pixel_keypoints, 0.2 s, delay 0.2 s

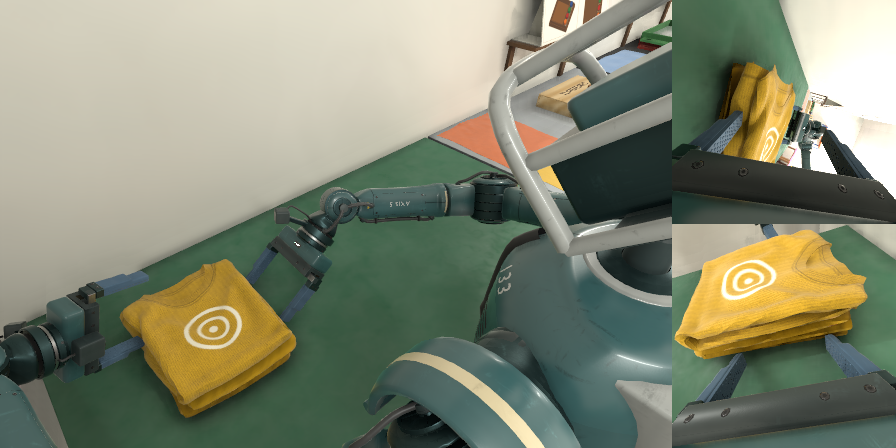R -122 130 829, -61 79 0, -62 -48 63, 110. L -310 137 702, 54 -20 82, 20 -91 -36, 110. Base. Camera 638, -1 -79 -62

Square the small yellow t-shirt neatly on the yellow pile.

R468533494447643493410582493 L224677506305574503302678505 B500500500
